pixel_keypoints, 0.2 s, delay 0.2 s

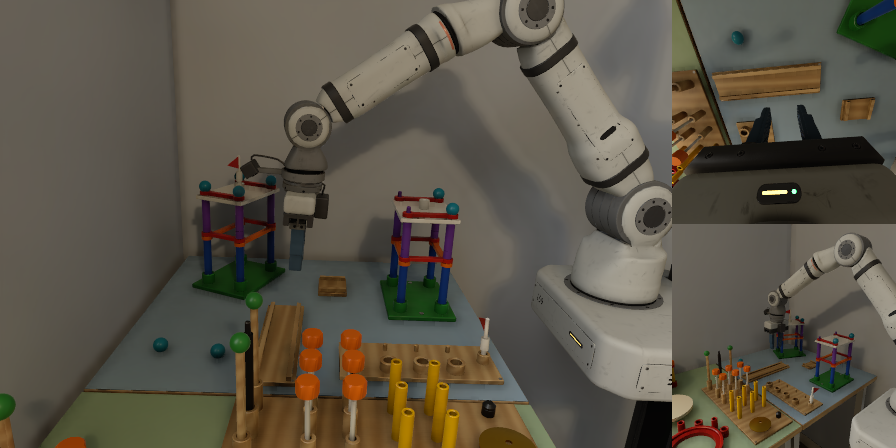R -67 57 831, -10 95 30, -1 -30 95, 37. Camera 433, 4 -96 -29

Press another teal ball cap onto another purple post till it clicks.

R406507448403624448409601451
